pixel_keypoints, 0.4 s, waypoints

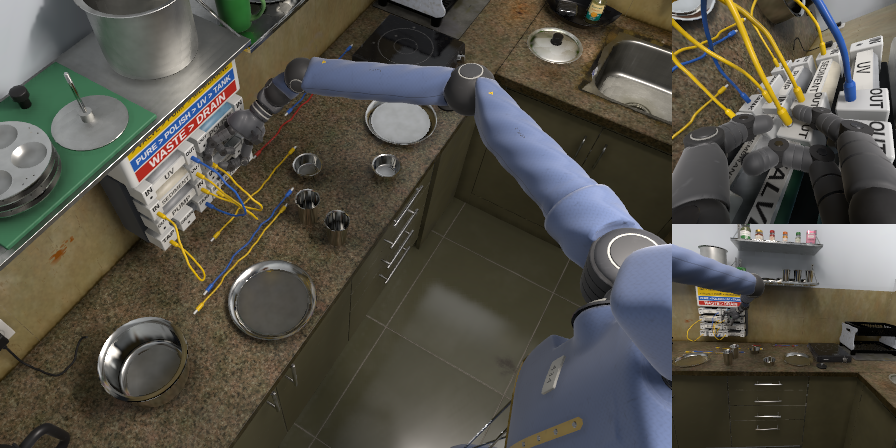R -335 -172 1597, -69 69 22, -61 -39 -70, 0, tips 0 -25 169, 15 20 175, -15 -26 119. Base. Camera 1502, 0 -55 -83

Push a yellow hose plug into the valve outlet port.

R407359499381408500376403500t500507501i500513506m500500501 B500500500
